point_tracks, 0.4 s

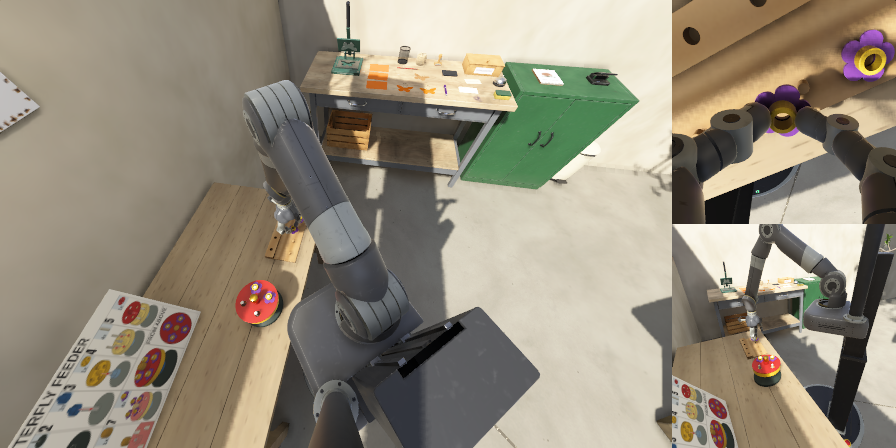R -197 12 1019, 1 52 86, 64 -66 39, 17, tips 0 -22 175, 30 107 170, 0 18 177, -30 107 170. Base. Camera 944, 0 -53 -85
0: (286.7, 210.7, 0.916)
1: (288.8, 228.3, 1.012)
2: (294.6, 222.9, 1.026)
3: (0.000, -0.022, 0.175)
4: (0.030, 0.107, 0.170)
5: (0.000, 0.018, 0.177)
6: (-0.030, 0.107, 0.170)
base: (0.000, 0.000, 0.000)

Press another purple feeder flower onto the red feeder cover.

0: (273.4, 221.1, 0.838)
1: (278.8, 238.1, 0.936)
2: (281.8, 234.0, 0.945)
3: (0.000, -0.005, 0.168)
4: (0.030, 0.100, 0.174)
5: (0.000, -0.007, 0.165)
6: (-0.030, 0.095, 0.175)
base: (0.000, 0.000, -0.001)
